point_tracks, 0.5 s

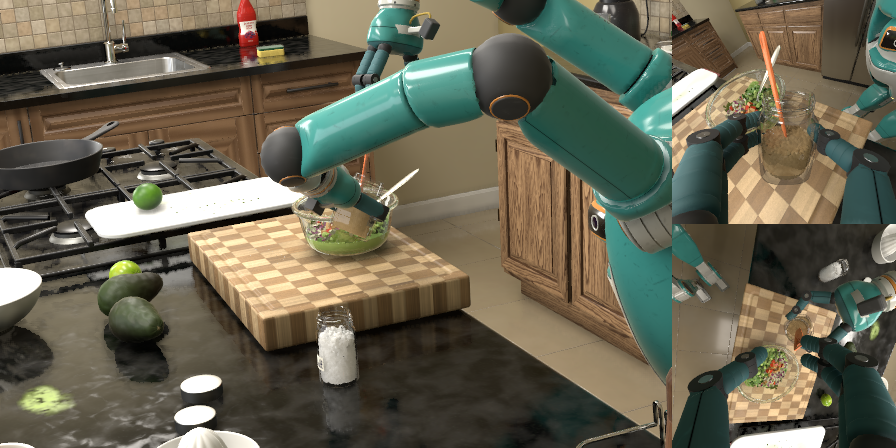R 77 -157 1564, -8 100 2, -77 -5 -64, 36, tips 0 -27 145, 12 26 147, -12 26 147. L 31 -25 1559, 38 25 89, 82 36 -44, 46, tips 0 35 145, 12 -29 146, -12 -28 146. Camera 599, -8 -95 -30
0: (395.8, 28.6, 1.561)
1: (403.2, 115.1, 1.582)
2: (374.2, 110.7, 1.546)
3: (0.000, -0.027, 0.145)
4: (0.012, 0.026, 0.147)
5: (-0.012, 0.026, 0.147)
10: (324.3, 181.5, 1.452)
11: (376.3, 213.5, 1.545)
12: (337.6, 197.2, 1.574)
13: (0.000, 0.035, 0.145)
14: (0.012, -0.029, 0.146)
15: (-0.012, -0.028, 0.146)

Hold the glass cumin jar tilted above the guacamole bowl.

0: (378.2, 40.6, 1.553)
1: (382.7, 127.8, 1.568)
2: (351.4, 121.4, 1.535)
3: (0.000, -0.027, 0.146)
10: (323.5, 179.1, 1.455)
11: (371.6, 210.4, 1.550)
12: (341.8, 197.6, 1.573)
13: (0.000, 0.000, 0.132)
14: (0.012, 0.000, 0.136)
15: (-0.012, 0.001, 0.136)
